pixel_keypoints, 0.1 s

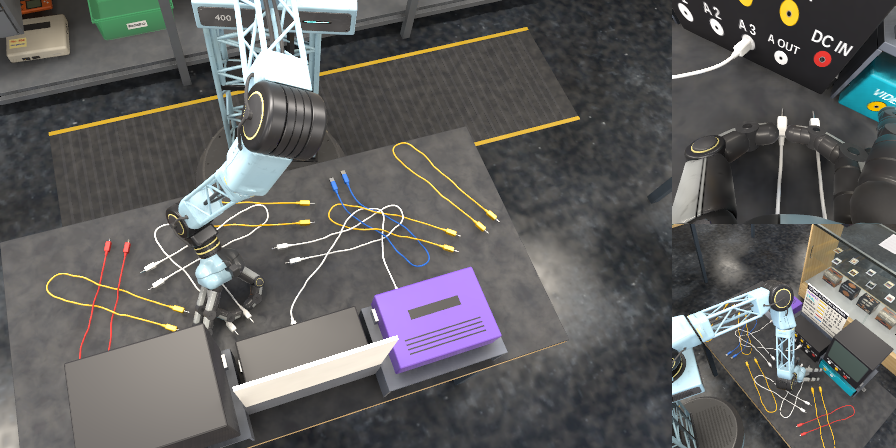R -224 218 1385, 40 86 33, -75 51 -43, 7, tips 0 -18 157, 30 121 160, 0 12 159, -30 122 159. Base. Camera 1374, 6 -41 -91

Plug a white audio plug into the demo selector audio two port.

R386570500412627499405634501t500520487i500492506m500470477r500492506 B500500500
